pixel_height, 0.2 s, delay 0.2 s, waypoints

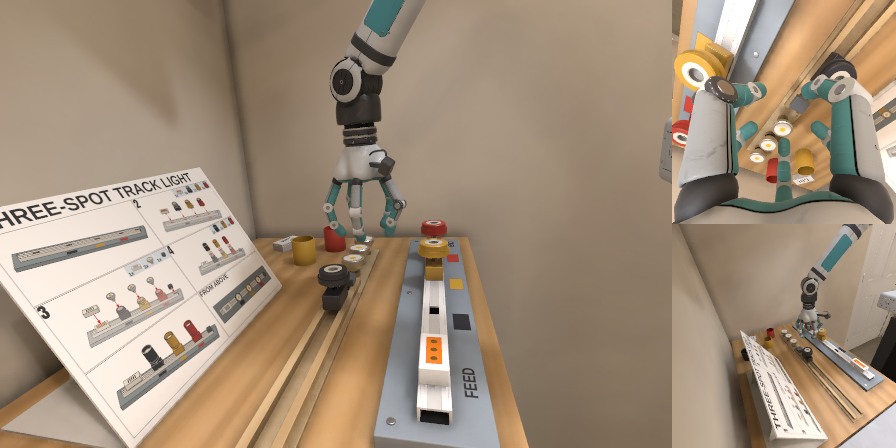R 42 179 661, 1 100 0, -82 1 57, 75, tips 0 -45 147, 43 -14 146, 27 37 147, -26 37 147, -43 -13 146. Base. Camera 318, -2 25 97, 100 8 0

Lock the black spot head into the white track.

R347235133499502501499t500501499i500500501m500499500r500500500l500500500
